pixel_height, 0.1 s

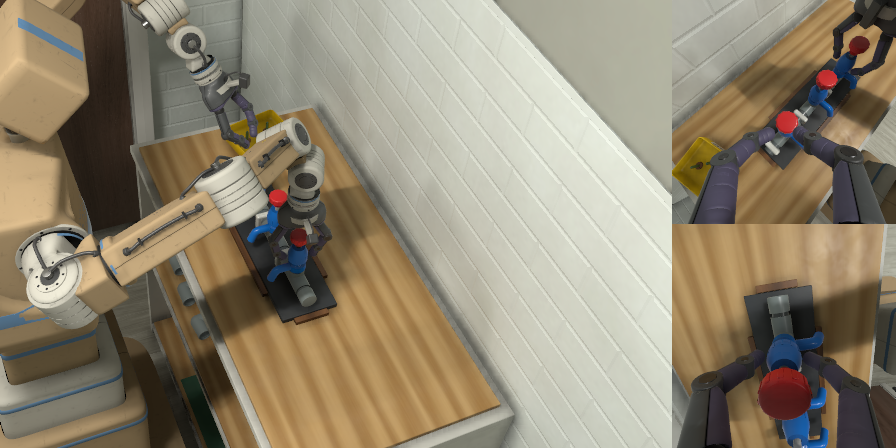R 59 1393 1176, 0 100 0, -97 0 -23, 44, tips 0 -30 145, 0 30 146. L -56 1289 1389, 54 82 -21, -36 0 -93, 20, tips 0 18 146, 0 -18 147. Base. Camera 1512, 7 74 67, 100 -10 0

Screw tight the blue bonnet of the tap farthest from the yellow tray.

R297252119500440500501t500500500i500500500 L247135223500500500499t500500500i500500500 B500500500
